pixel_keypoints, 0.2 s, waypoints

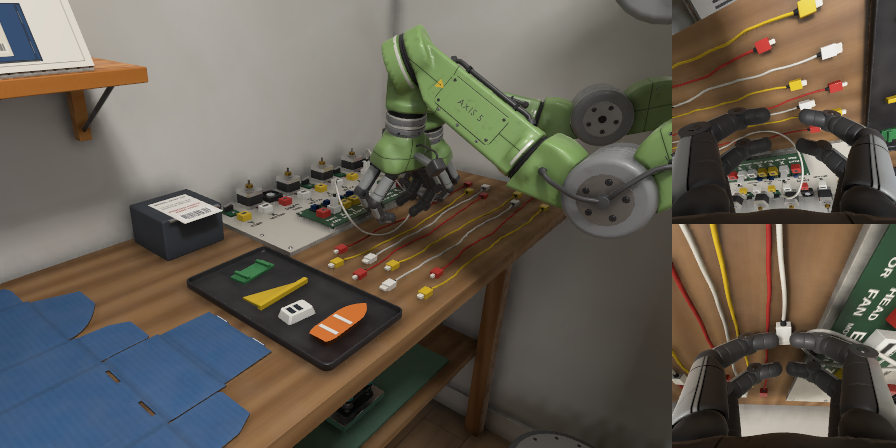R 212 -65 1143, 14 76 64, -85 -23 46, 10, tips 18 -12 131, 18 14 130, -18 9 131, -18 -10 130. L 98 -16 841, -3 83 55, -88 25 -42, 27, tips 18 22 131, 18 -22 130, -18 -21 131, -18 21 131. Base. Camera 416, 1 -91 -41

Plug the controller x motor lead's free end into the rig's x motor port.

R591390502601460500585456503t500498500i500501501m500495500r500505500 L565385500546489500570479500t500500500i500500500m500500500r500500500 B500500500
